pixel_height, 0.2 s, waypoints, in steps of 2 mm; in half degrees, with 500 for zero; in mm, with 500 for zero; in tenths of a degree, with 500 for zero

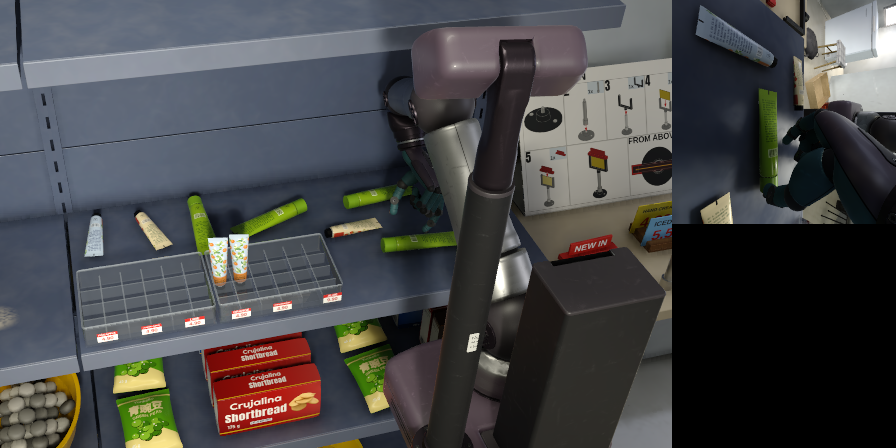R 191 1059 1366, -37 86 -34, 86 18 -49, 38, tips 15 11 124, 15 83 125, 6 43 74, -10 40 66, -22 39 59. Base. Camera 1967, 3 62 78, 100 -4 0

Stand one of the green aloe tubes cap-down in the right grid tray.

R419220454481554502499t500500500i500500500m500500499r500500500l501500500 B500500500
